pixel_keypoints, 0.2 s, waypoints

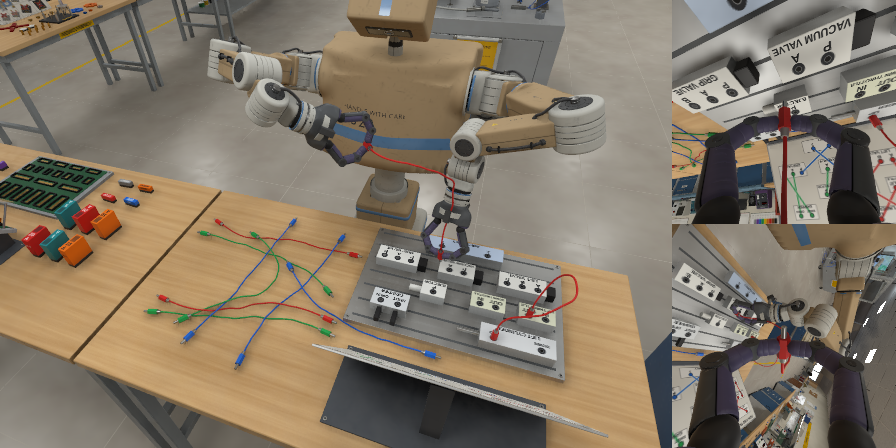R 72 -166 877, 85 25 47, 44 -82 -36, 7, tips 0 -12 130, 0 11 129. L 258 83 1030, -17 91 37, 79 35 -50, 8, tips 0 13 130, 0 -11 130. Base. Camera 871, -4 -73 -68

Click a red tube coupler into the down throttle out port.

R495366501540409494544396502t500513493i500476478 L634492485627562484619559478t500484490i500524483 B500500500
